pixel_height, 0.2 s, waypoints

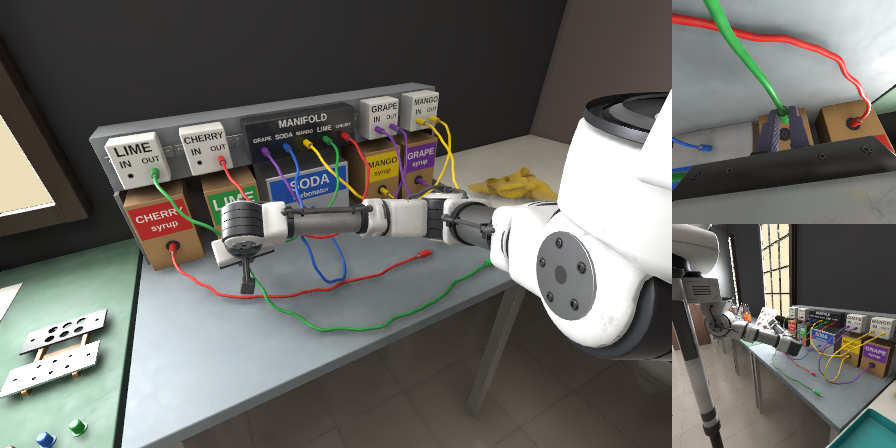R -229 432 547, -29 77 57, -89 0 -46, 14. Base. Camera 499, -3 54 84, 100 5 0

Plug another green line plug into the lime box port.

R244249061500503500486 B500500500
